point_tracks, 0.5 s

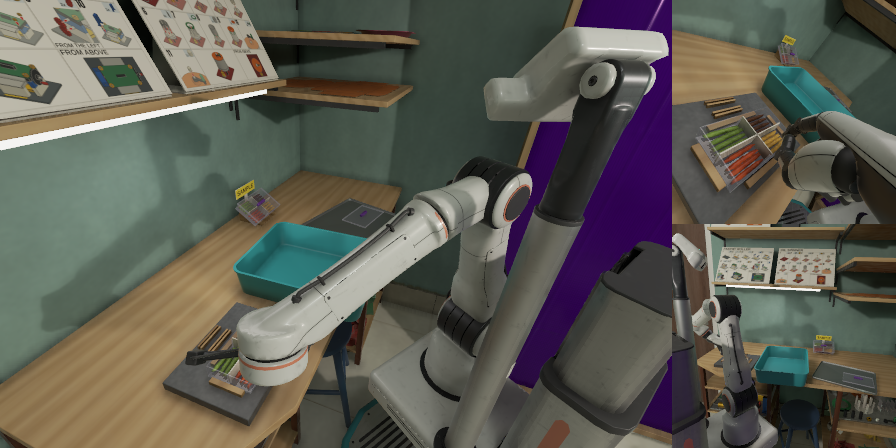R -119 290 660, -5 83 56, -3 -56 83, 0, tips 46 111 134, 41 155 173, 8 57 91, -14 54 83, -31 53 77. Base. Camera 652, 4 -87 -49
0: (274.6, 325.2, 0.594)
1: (277.3, 367.3, 0.652)
2: (278.4, 358.4, 0.669)
3: (0.046, 0.111, 0.134)
4: (0.041, 0.155, 0.173)
5: (0.008, 0.057, 0.091)
6: (-0.014, 0.054, 0.083)
7: (-0.031, 0.053, 0.077)
base: (0.000, 0.000, 0.000)

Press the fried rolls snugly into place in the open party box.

0: (274.4, 326.3, 0.594)
1: (277.6, 368.3, 0.653)
2: (278.9, 359.4, 0.669)
4: (0.041, 0.156, 0.173)
6: (-0.014, 0.053, 0.083)
